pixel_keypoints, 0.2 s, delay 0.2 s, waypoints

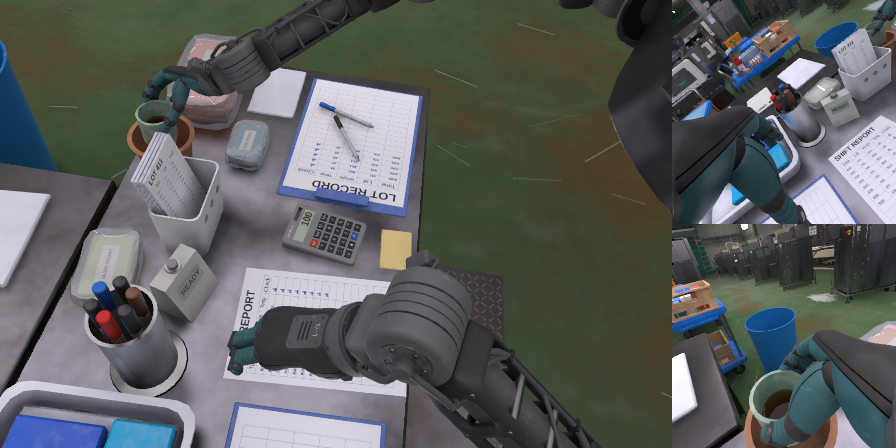R -344 -212 1020, -62 70 35, -53 -70 48, 63, tips 15 7 125, 24 85 125, 6 84 125, -10 42 56. L -46 154 603, -8 56 83, 97 24 -7, 96, tips 15 12 123, 21 -106 124, 4 -106 125, -13 -107 122. Base. Camera 846, 6 -59 -81

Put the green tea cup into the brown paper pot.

R358288534333374537320343529t502520499i499490499m500491498r500499500 L461634499 B500500500
